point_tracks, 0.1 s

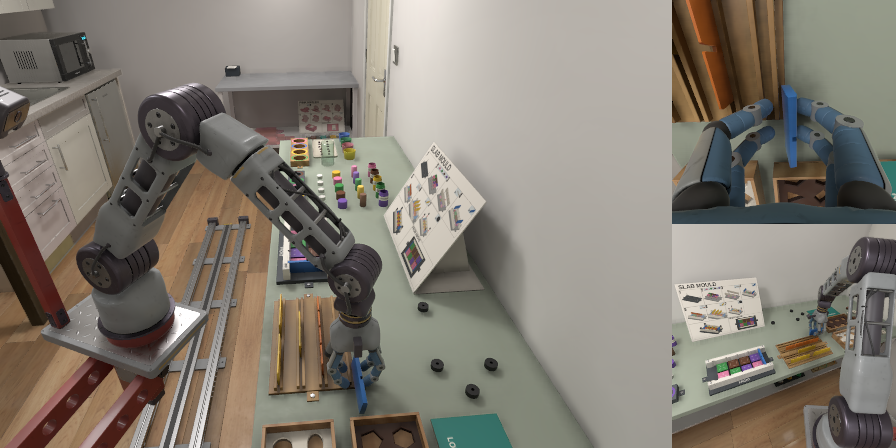R 37 297 830, 1 86 51, 100 -5 6, 23, tips 18 -20 147, 18 20 147, -18 21 147, -18 -19 147. Base. Camera 708, -1 -86 -50
0: (353.9, 328.1, 0.768)
1: (342.7, 372.7, 0.828)
2: (364.1, 371.1, 0.831)
3: (0.018, -0.020, 0.147)
4: (0.018, 0.020, 0.147)
5: (-0.018, 0.021, 0.147)
6: (-0.018, -0.019, 0.147)
base: (0.000, 0.000, 0.000)

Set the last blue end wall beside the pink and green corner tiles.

0: (355.5, 327.9, 0.769)
1: (346.6, 372.3, 0.829)
2: (363.2, 371.0, 0.831)
3: (0.018, -0.015, 0.147)
4: (0.018, 0.014, 0.147)
5: (-0.018, 0.016, 0.147)
6: (-0.018, -0.013, 0.147)
